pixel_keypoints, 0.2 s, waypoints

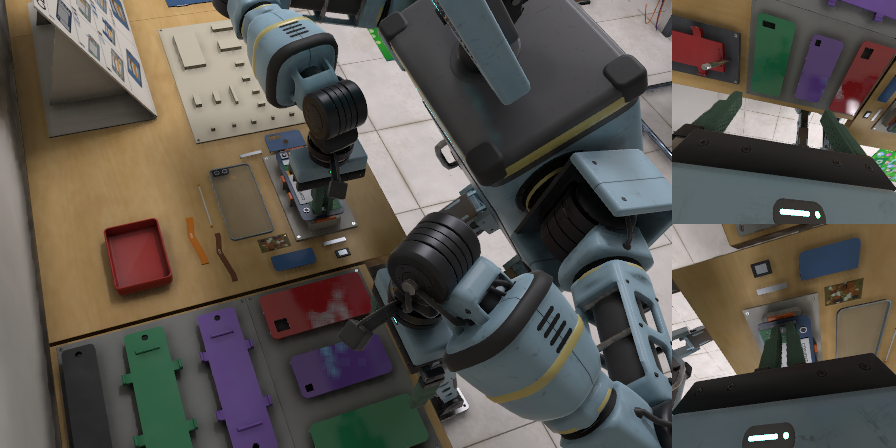R -22 -34 1072, -10 61 79, -93 23 -29, 8. L 76 161 794, -9 61 79, -35 -76 55, 110. Base. Camera 867, 9 -61 -79

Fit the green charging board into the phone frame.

R492394499493467498480472500 L579619500 B500500500
